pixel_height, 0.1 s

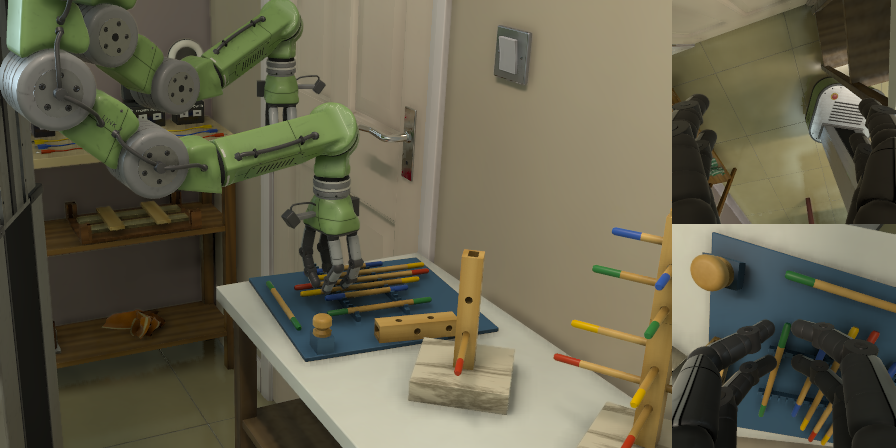R 7 624 1411, 1 100 -1, -60 1 80, 14, tips 19 -15 147, 18 14 147, -18 14 147, -18 -15 147. L -101 524 1869, 0 100 0, 14 0 -99, 126, tips 18 74 147, 18 -74 147, -18 -74 147, -18 74 147. Base. Camera 712, 1 35 94, 100 -3 0

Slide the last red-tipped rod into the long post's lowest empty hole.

R328270081501513500501i500500500m500500500r500500500 L280144188 B500500500
